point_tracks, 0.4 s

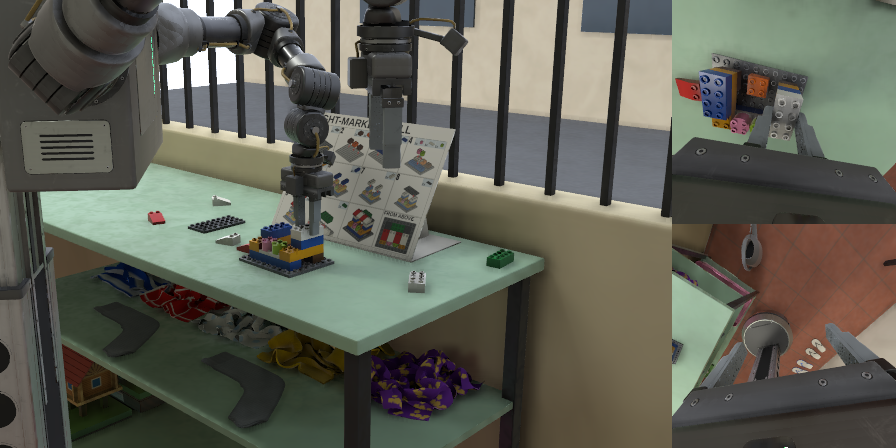R 60 -95 1044, 0 96 28, 9 27 -96, 110. L -59 7 1711, 0 96 27, 71 19 -68, 31. Base. Camera 560, 0 -96 -27
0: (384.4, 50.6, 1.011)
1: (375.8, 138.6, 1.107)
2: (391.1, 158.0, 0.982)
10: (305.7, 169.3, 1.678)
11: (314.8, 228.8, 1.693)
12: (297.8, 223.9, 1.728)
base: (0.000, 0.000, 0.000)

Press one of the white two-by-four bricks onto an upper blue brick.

0: (385.8, 50.9, 1.013)
1: (376.9, 138.9, 1.108)
2: (392.4, 158.2, 0.983)
10: (306.0, 177.8, 1.684)
11: (309.7, 235.5, 1.709)
12: (303.1, 233.6, 1.723)
